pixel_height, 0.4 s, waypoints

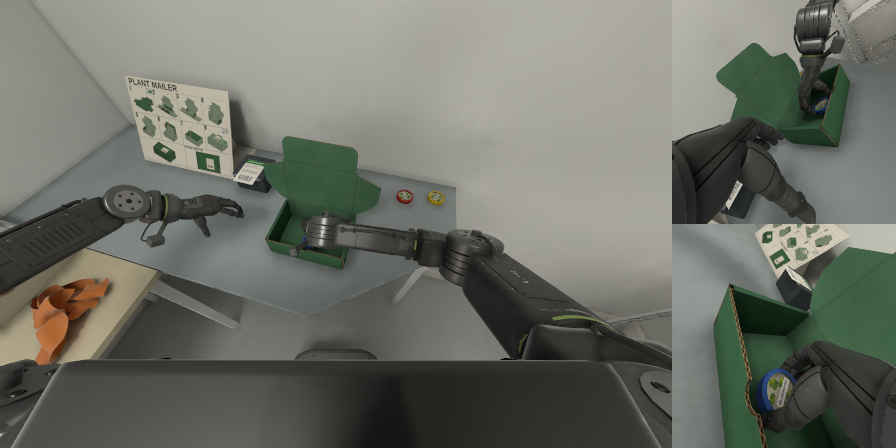R -76 601 348, 0 100 0, -41 0 91, 52, tips 13 5 105, 17 70 106, 3 71 105, -10 66 103, -23 67 92. L -298 498 334, 15 98 10, -82 18 -54, 81, tips 12 10 103, 18 -89 104, 3 -90 105, -11 -90 102, -23 -88 86. Base. Head 0 56. Camera 638, 0 83 56, 100 0 0

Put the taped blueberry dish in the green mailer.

R311241017500500500501t500499500i500501500m500501500r500501500l500501500 L223223140500500500499t500500500i500500500m500501500r500501500l500501500 B500500500
